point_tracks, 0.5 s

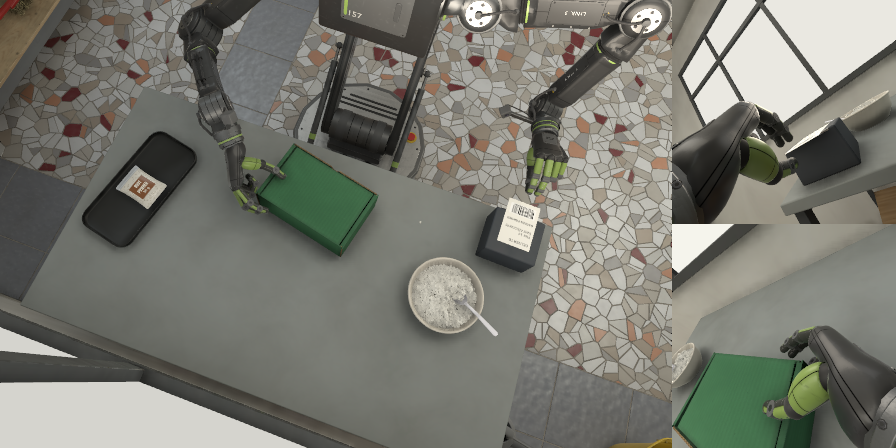R -149 -74 1125, 82 46 35, -46 89 -8, 73, tips 15 3 124, 24 91 126, 6 91 126, -10 41 66, -21 39 60. L 465 -84 1152, -20 96 20, 6 -19 98, 22, tips 15 -28 125, 23 -65 125, 6 -65 125, -10 -41 66, -21 -39 60. Base. Camera 1134, 4 -31 -95
0: (224.0, 165.4, 1.082)
1: (279.9, 173.5, 1.128)
2: (261.1, 208.8, 1.121)
3: (0.015, 0.003, 0.124)
4: (0.024, 0.091, 0.126)
5: (0.006, 0.091, 0.126)
6: (-0.010, 0.041, 0.066)
7: (-0.021, 0.039, 0.060)
10: (545.2, 137.4, 1.128)
11: (527.9, 186.6, 1.172)
12: (533.8, 188.7, 1.131)
13: (0.015, -0.028, 0.125)
14: (0.023, -0.065, 0.125)
15: (0.006, -0.065, 0.125)
16: (-0.010, -0.041, 0.066)
17: (-0.021, -0.039, 0.060)
base: (0.000, 0.000, 0.000)

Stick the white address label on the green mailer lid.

0: (221.9, 164.4, 1.073)
1: (277.5, 174.1, 1.121)
2: (259.2, 207.7, 1.113)
3: (0.001, 0.010, 0.124)
4: (0.024, 0.095, 0.126)
5: (0.006, 0.095, 0.126)
6: (-0.010, 0.040, 0.065)
10: (543.0, 143.6, 1.124)
11: (525.8, 192.7, 1.169)
12: (531.4, 195.1, 1.129)
13: (0.015, -0.031, 0.125)
14: (0.023, -0.063, 0.125)
15: (0.006, -0.063, 0.125)
16: (-0.010, -0.041, 0.067)
